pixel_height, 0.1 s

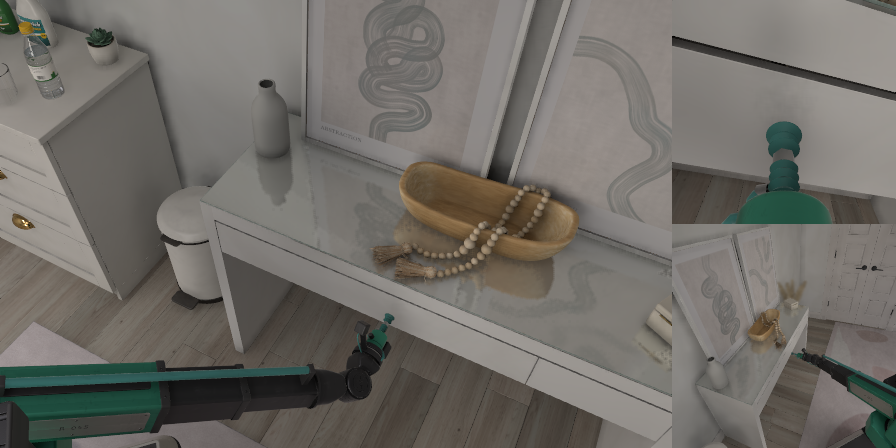R 125 1206 769, 47 0 89, 78 -47 -41, 40. Camera 1261, 0 75 66, 100 0 0

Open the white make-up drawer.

R392310056500500500460
